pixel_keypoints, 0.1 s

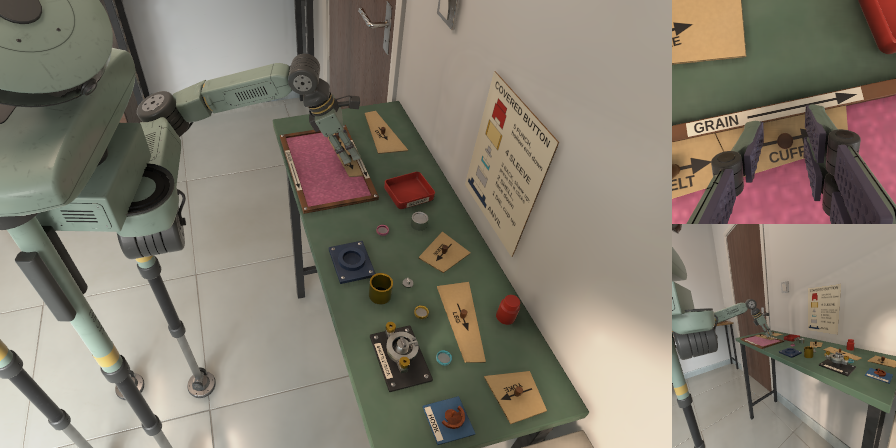R 34 -191 1328, 43 60 67, 5 73 -68, 32. Base. Camera 1740, 1 -68 -73

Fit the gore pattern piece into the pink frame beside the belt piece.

R498321495516363498519382498
